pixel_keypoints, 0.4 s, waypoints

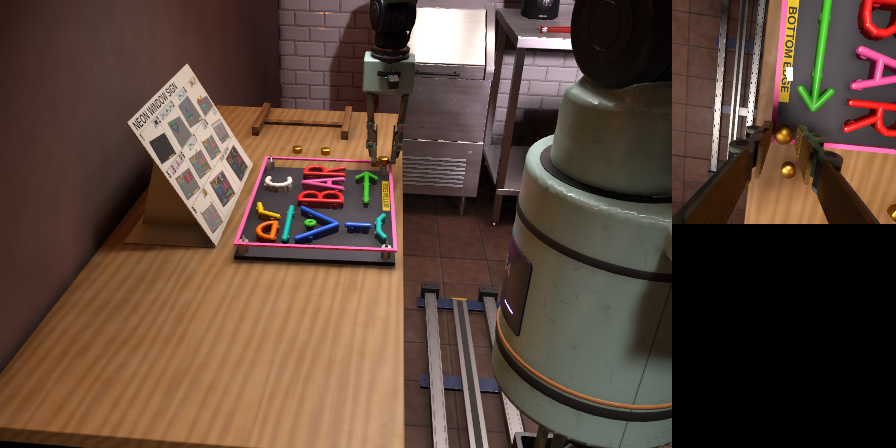R 120 -178 1626, -2 88 48, -100 -6 6, 35. Base. Camera 694, 2 -88 -48

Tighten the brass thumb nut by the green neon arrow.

R550323500554393501540392499 B500500500
